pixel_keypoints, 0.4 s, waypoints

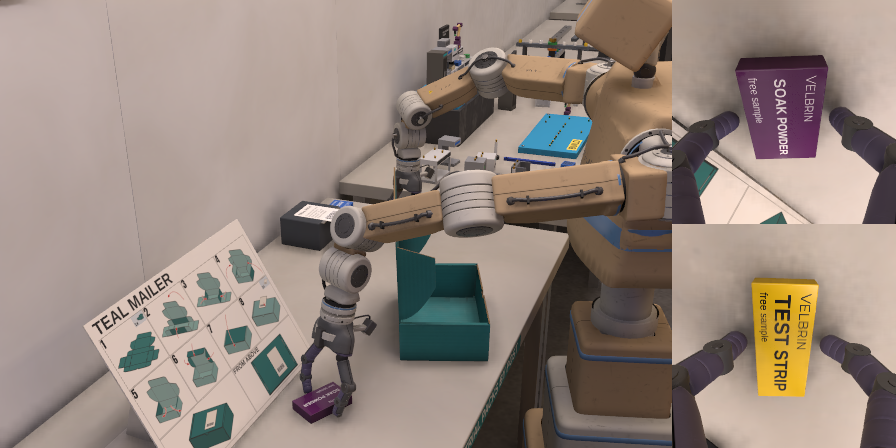R 178 0 2089, -1 93 37, 58 30 -75, 55, tips 0 -36 146, 0 36 147. L -23 299 1416, -16 95 26, 61 30 -73, 69, tips 0 43 146, 0 -42 147. Base. Camera 1662, -3 -92 -40

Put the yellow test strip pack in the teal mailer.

R570434501560494499577506502t500505500i500495500 L497664501501774503473743498t500495500i500505500 B500500500
